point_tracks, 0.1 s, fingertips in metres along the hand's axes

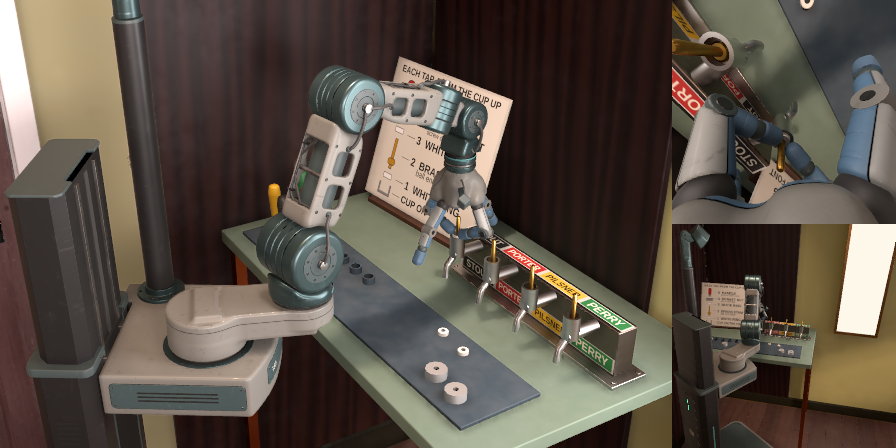R 235 34 1860, 2 88 47, -69 -33 65, 11, tips 0 -15 127, 111 0 148, 0 15 127, -111 0 148. Base. Camera 1011, -2 -89 -46
0: (457.8, 185.1, 1.804)
1: (461.4, 243.2, 1.850)
2: (449.0, 237.8, 1.871)
3 thumb: (0.000, -0.015, 0.127)
4 index: (0.111, 0.000, 0.148)
5 middle: (0.000, 0.015, 0.127)
6 ring: (-0.111, 0.000, 0.148)
base: (0.000, 0.000, 0.000)

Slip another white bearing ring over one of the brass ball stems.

0: (457.8, 185.0, 1.804)
1: (462.8, 243.8, 1.848)
2: (447.6, 237.1, 1.873)
3 thumb: (0.000, -0.020, 0.127)
5 middle: (0.000, 0.020, 0.127)
